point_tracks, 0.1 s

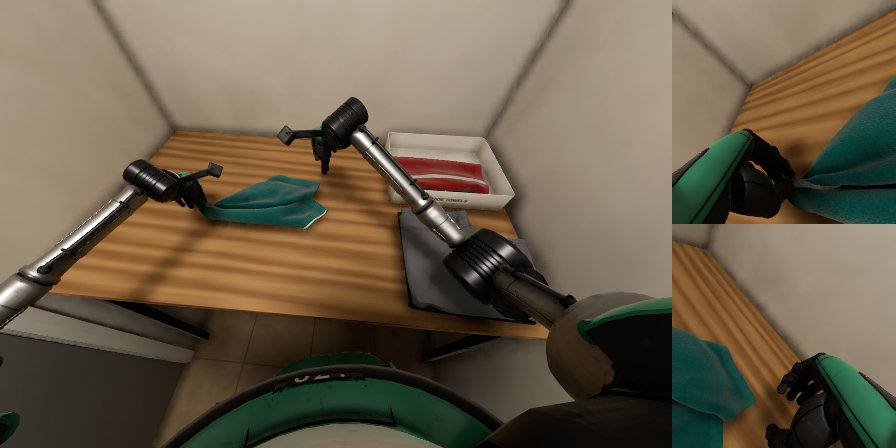R -38 -163 599, -5 50 87, -27 -84 47, 37, tips 15 21 124, 21 73 125, 4 73 125, -12 73 122, -28 75 109. L -374 -57 624, -5 54 84, 43 77 -47, 0, tips 15 -46 122, 21 -58 126, 5 -55 125, -13 -50 121, -28 -52 109. Base. Head -7 49. Camera 527, 1 -59 -81
0: (320.8, 122.4, 0.495)
1: (323.4, 169.9, 0.586)
2: (318.3, 154.7, 0.612)
3: (0.015, 0.021, 0.124)
4: (0.021, 0.073, 0.125)
5: (0.004, 0.073, 0.125)
6: (-0.012, 0.073, 0.122)
7: (-0.028, 0.075, 0.109)
10: (177.3, 170.7, 0.523)
11: (201.1, 205.1, 0.619)
12: (200.1, 199.9, 0.629)
13: (0.015, -0.046, 0.122)
14: (0.021, -0.058, 0.126)
15: (0.005, -0.055, 0.125)
16: (-0.013, -0.050, 0.121)
17: (-0.028, -0.052, 0.109)
base: (0.000, 0.000, 0.000)
head: (-0.119, 0.851)

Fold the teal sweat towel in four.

0: (316.9, 134.4, 0.502)
1: (320.1, 180.4, 0.590)
2: (316.5, 164.9, 0.619)
10: (177.3, 170.7, 0.523)
11: (201.1, 205.1, 0.619)
12: (200.0, 199.9, 0.629)
13: (0.020, -0.077, 0.102)
14: (0.020, -0.034, 0.114)
15: (0.005, -0.044, 0.120)
